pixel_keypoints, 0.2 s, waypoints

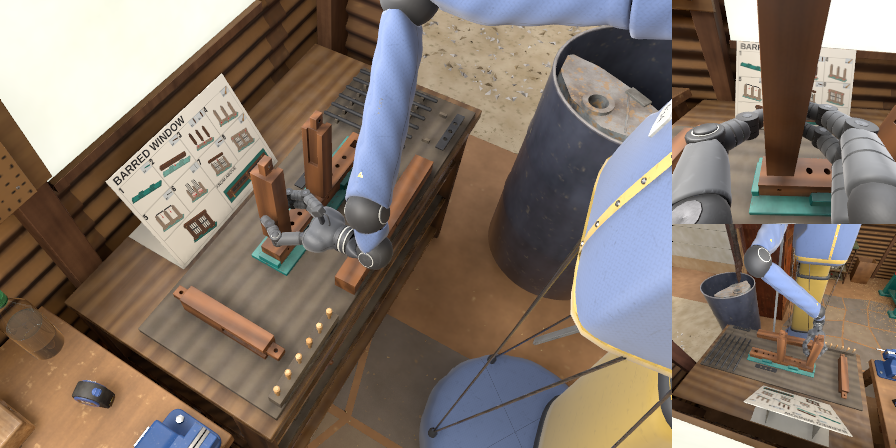R -137 -28 1266, -83 -32 46, 53 -71 47, 38, tips 0 -31 176, 15 29 178, -15 29 178. Base. Camera 1239, 0 -56 -83

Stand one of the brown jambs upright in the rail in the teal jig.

R482507503434492506446473500t500523491i500480494m500480494 B500500500
